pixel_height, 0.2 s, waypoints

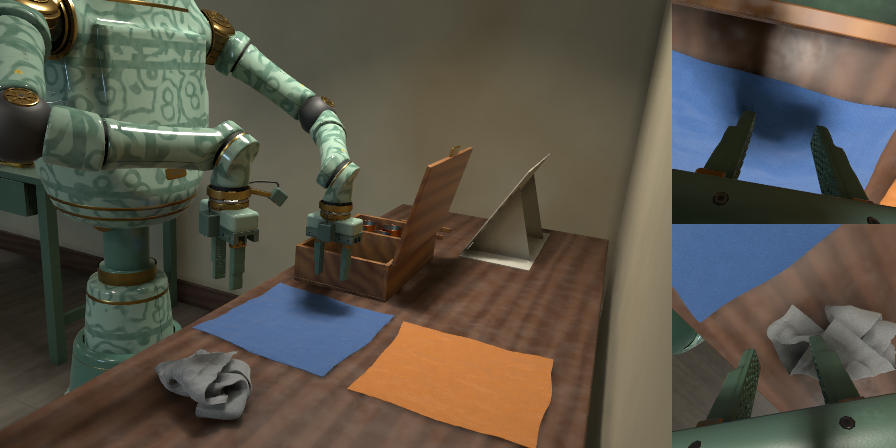R -156 358 891, -1 100 0, 64 0 -77, 45. L 19 438 1157, 0 100 -2, 88 -1 -48, 50. Base. Camera 516, 2 28 96, 100 -7 0

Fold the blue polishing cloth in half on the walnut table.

R240281140500482500503 L330276065500500500500 B500500500
